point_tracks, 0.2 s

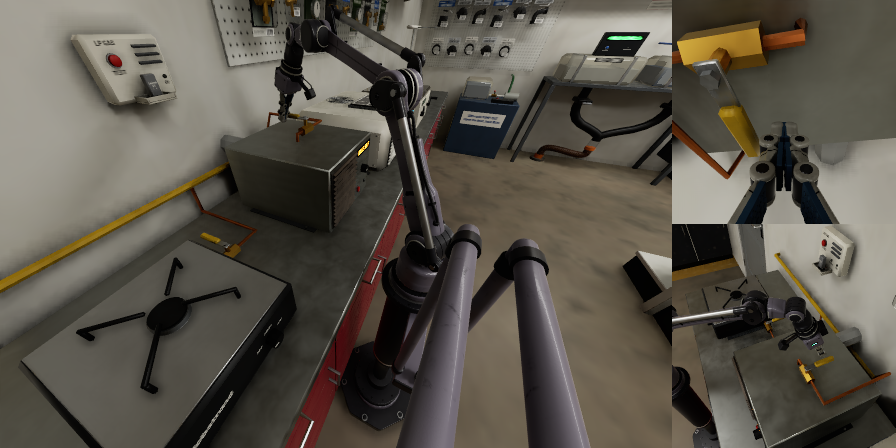R -185 -378 785, -34 54 77, -58 52 -62, 0. Camera 535, 0 -76 -65
0: (288.3, 79.9, 0.692)
1: (284.2, 114.6, 0.791)
2: (280.0, 115.8, 0.779)

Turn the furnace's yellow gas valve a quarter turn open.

0: (290.7, 79.3, 0.704)
1: (286.2, 113.3, 0.803)
2: (282.1, 114.5, 0.791)
